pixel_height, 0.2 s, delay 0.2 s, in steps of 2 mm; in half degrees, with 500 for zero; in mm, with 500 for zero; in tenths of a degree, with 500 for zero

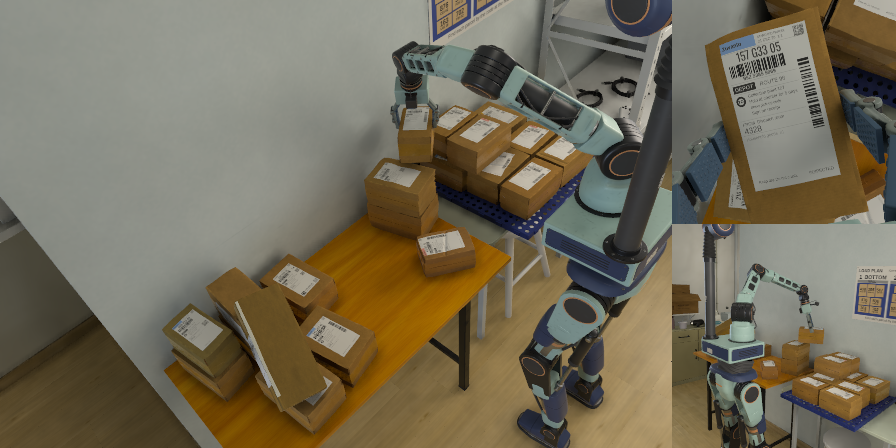R 101 952 1419, 6 95 30, 98 0 -19, 102. Base. Camera 2027, -11 68 72, 99 16 0

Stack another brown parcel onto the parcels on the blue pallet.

R434106539500530500495 B500500500
